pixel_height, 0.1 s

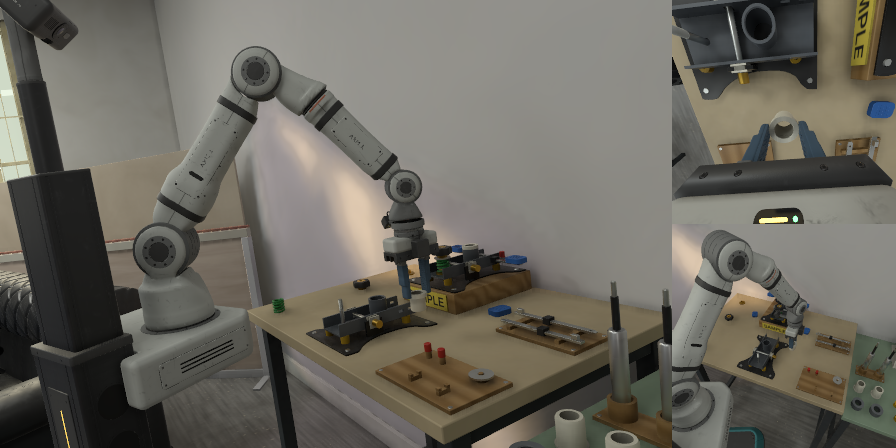R 130 311 1088, 1 100 0, 88 0 48, 41. Base. Camera 417, -2 13 99, 99 14 0

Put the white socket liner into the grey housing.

R396278123501499500490
